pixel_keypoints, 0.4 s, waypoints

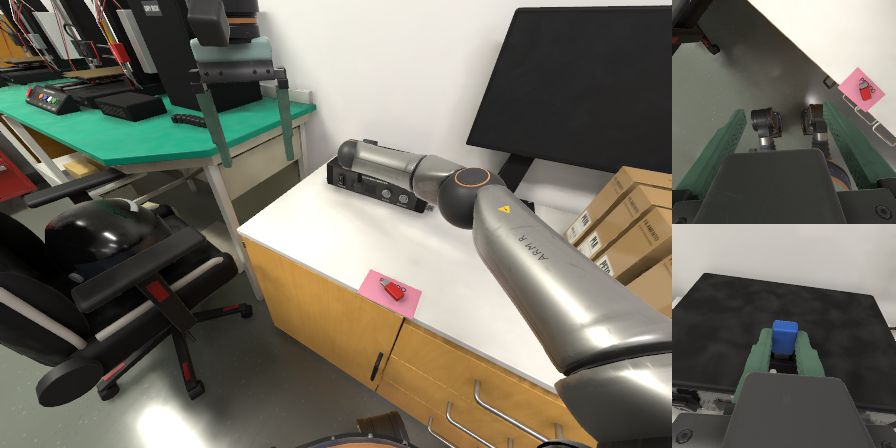R 137 -213 739, 44 -24 87, 88 30 -36, 23. L -117 -104 353, 0 75 66, 97 -16 18, 80. Camera 468, 0 -75 -66

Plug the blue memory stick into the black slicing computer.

R530402510539401503544403514 L400250500
